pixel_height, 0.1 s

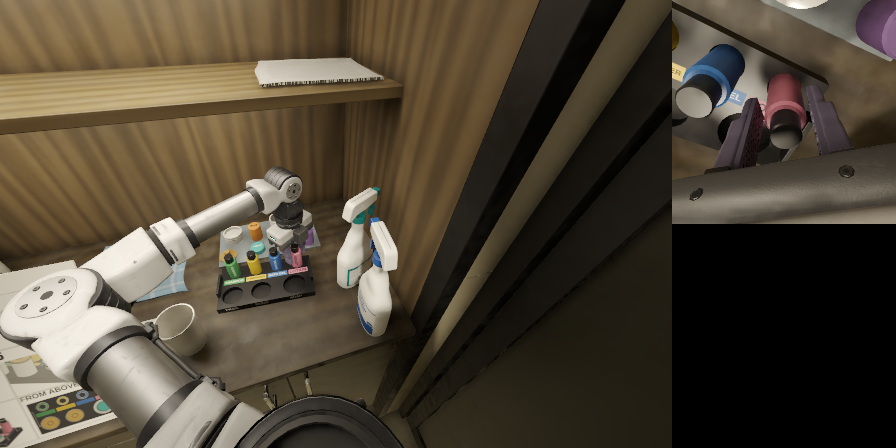R -111 512 448, 0 100 1, 61 -1 79, 38. Base. Camera 648, 0 67 74, 100 0 0

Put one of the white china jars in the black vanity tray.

R294251147500500500506
